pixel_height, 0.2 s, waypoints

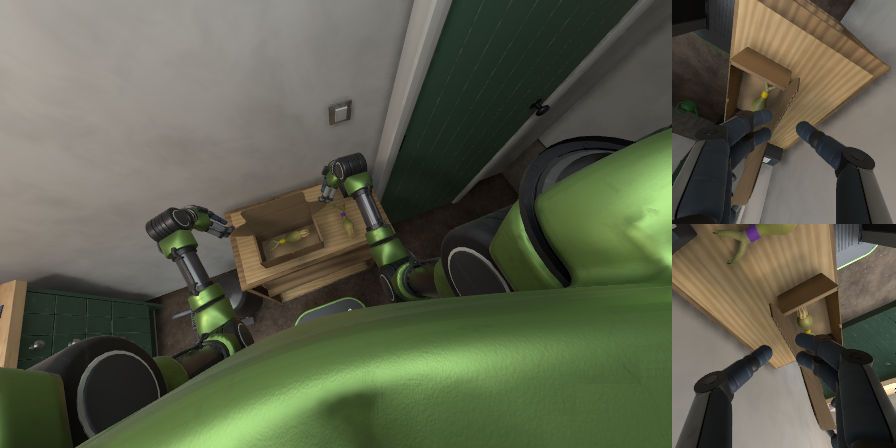R -47 783 464, -40 91 -14, 2 -15 -99, 25, tips 0 -22 145, 12 21 147, -12 20 147. L -391 782 331, 39 91 16, -66 15 74, 26, tips 0 22 145, 12 -21 146, -12 -21 146. Base. Camera 1027, 0 92 40, 100 0 0

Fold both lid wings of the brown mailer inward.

R322194235499500500501t500500500i500500500m500500500 L227226236500500500501t500500500i500500500m500500500 B500500500
